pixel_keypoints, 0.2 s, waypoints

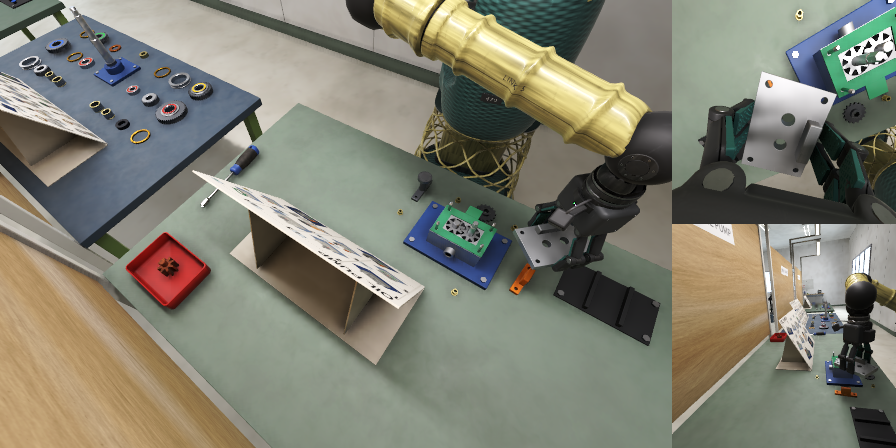R 402 32 580, 8 53 84, -14 -83 54, 80. Base. Camera 674, -8 -52 -85

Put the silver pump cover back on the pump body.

R722449524693539529684478514 B500500500
